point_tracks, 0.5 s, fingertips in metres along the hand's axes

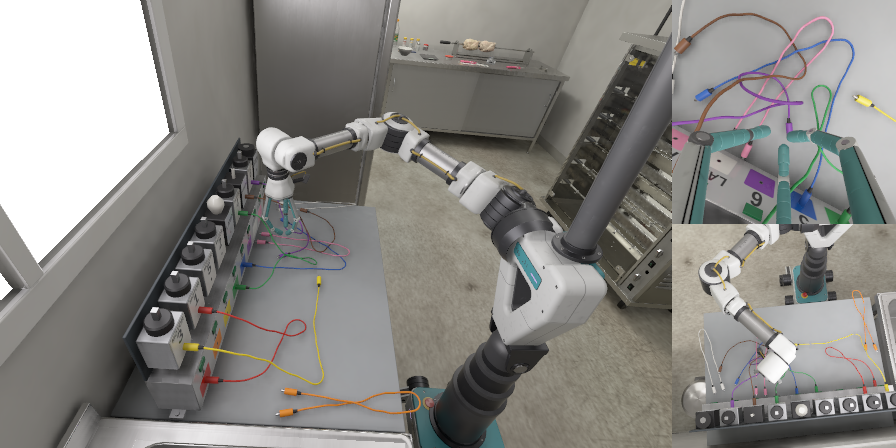R -161 20 1055, -2 76 65, -4 65 -76, 20, tips 0 -27 200, 9 6 200, -10 5 200. Base. Camera 781, 9 -78 -61
0: (280.1, 198.4, 0.976)
1: (284.3, 225.2, 1.070)
2: (282.4, 233.7, 1.040)
3 thumb: (0.000, -0.027, 0.200)
4 index: (0.009, 0.006, 0.200)
5 middle: (-0.010, 0.005, 0.200)
base: (0.000, 0.000, 0.000)

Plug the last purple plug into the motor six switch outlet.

0: (295.4, 201.4, 0.993)
1: (286.3, 229.7, 1.071)
2: (289.1, 237.5, 1.042)
